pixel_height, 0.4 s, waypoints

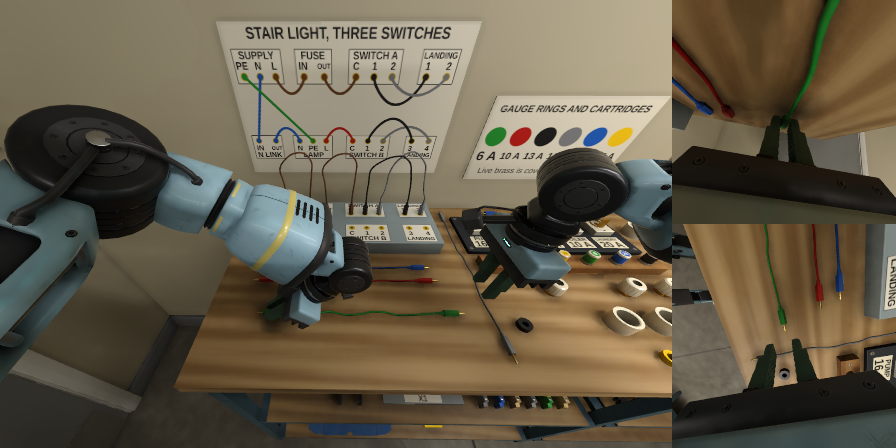R 267 355 233, -8 100 -1, -1 1 100, 23. L -129 443 231, -72 69 -1, 1 0 -100, 12. Base. Head 0 42. Camera 466, 0 67 74, 100 0 0

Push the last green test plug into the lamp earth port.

R476285106501500480500 L272305040500500478488 B500500500 E500500
